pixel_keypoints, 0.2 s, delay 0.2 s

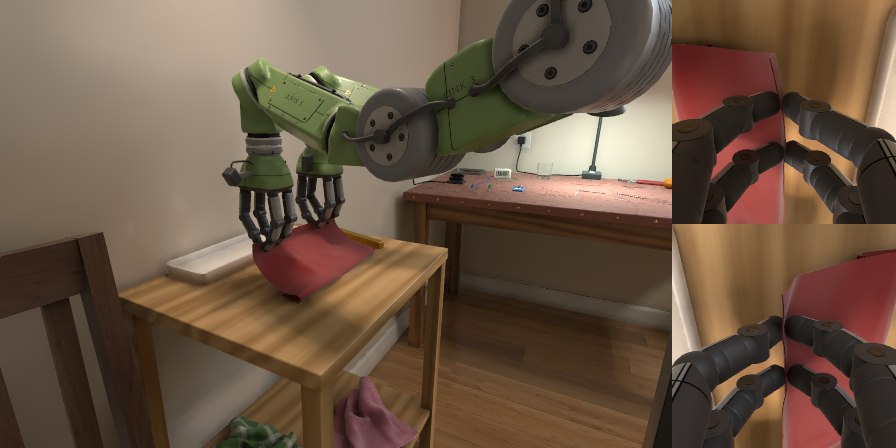R -34 -12 833, -1 96 28, 85 15 -50, 0, tips 18 -5 148, 18 8 148, -18 9 149, -18 -6 149. L -120 27 702, -1 96 28, -85 -15 50, 0, tips 18 5 148, 18 -10 148, -18 -7 147, -18 6 149. Base. Camera 298, -1 -96 -27

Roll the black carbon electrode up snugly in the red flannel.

R468446545473528530480527530t500514492i500479489m500478488r500521488 L415469554423563536431564535t500486492i500522489m500520490r500479488 B500500500
